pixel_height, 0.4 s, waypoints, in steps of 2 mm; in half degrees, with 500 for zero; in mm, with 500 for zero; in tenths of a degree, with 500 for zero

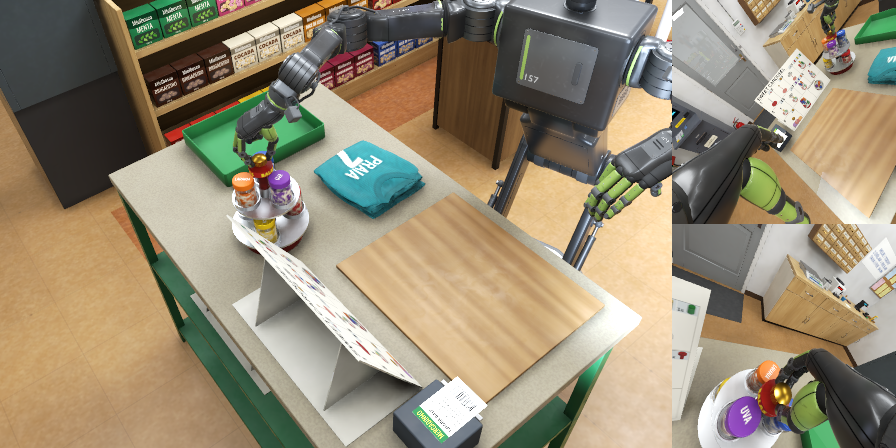R -218 892 1050, -1 100 -1, -99 -1 -11, 21, tips 8 29 123, 25 65 125, 6 67 125, -10 41 57, -22 41 52. L 439 753 747, 1 100 0, 97 -1 23, 96, tips 15 12 123, 21 -106 124, 4 -106 125, -13 -107 122, -28 -104 102. Base. Camera 1955, -4 73 69, 100 6 0

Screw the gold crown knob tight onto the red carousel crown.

R258157532500495500486t513521493i498491497m500491497r499501500l500501500 L623196601500499500500 B500500500
